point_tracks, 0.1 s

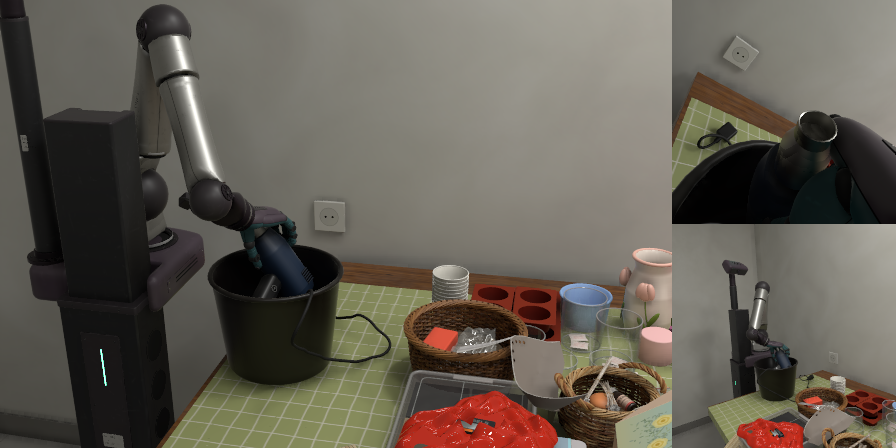R -137 56 1675, 21 80 56, 52 -57 64, 61, tips 16 8 125, 21 82 125, 4 85 125, -13 83 121, -28 79 109. Camera 865, -2 -93 -36
0: (252.6, 202.1, 1.608)
1: (256.8, 262.0, 1.649)
2: (279.2, 238.6, 1.700)
3: (0.016, 0.008, 0.125)
4: (0.021, 0.082, 0.125)
5: (0.004, 0.085, 0.125)
6: (-0.013, 0.083, 0.121)
7: (-0.028, 0.079, 0.109)

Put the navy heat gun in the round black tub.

0: (253.3, 224.1, 1.616)
1: (259.5, 281.1, 1.661)
2: (277.8, 261.6, 1.703)
3: (0.017, 0.052, 0.114)
4: (0.020, 0.060, 0.121)
5: (0.004, 0.070, 0.122)
6: (-0.012, 0.078, 0.121)
